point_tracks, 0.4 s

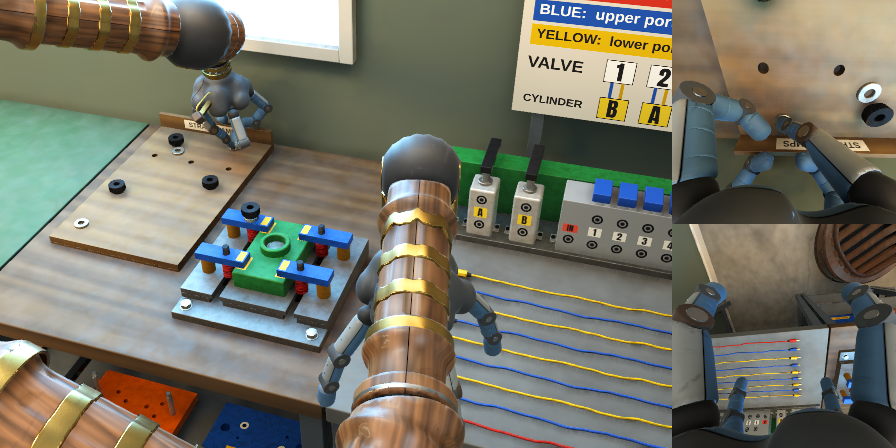R 92 175 967, 3 79 61, -34 -56 75, 195, tips 0 -110 179, 109 0 179, 0 109 179, -109 0 179. L -228 -181 1751, 7 71 70, -89 36 -28, 12, tips 0 -3 177, 34 0 132, 0 -34 132, -34 0 132. Base. Camera 952, -3 -79 -61
0: (414.3, 294.2, 0.894)
1: (451.0, 435.3, 0.886)
2: (377.0, 310.0, 1.048)
3: (0.000, -0.110, 0.179)
4: (0.109, 0.000, 0.179)
5: (0.000, 0.109, 0.179)
6: (-0.109, 0.000, 0.179)
10: (221.6, 95.4, 1.667)
11: (224.2, 143.0, 1.746)
12: (237.7, 138.1, 1.755)
13: (0.000, -0.003, 0.177)
14: (0.034, 0.000, 0.132)
15: (0.000, -0.034, 0.132)
16: (-0.034, 0.000, 0.132)
base: (0.000, 0.000, 0.000)

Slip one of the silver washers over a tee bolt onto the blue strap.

0: (414.1, 294.3, 0.893)
1: (450.9, 435.5, 0.885)
2: (377.0, 310.1, 1.047)
10: (214.7, 102.9, 1.644)
11: (216.5, 151.3, 1.722)
12: (232.3, 145.6, 1.733)
13: (0.000, 0.003, 0.180)
14: (0.035, 0.000, 0.132)
16: (-0.034, 0.000, 0.133)
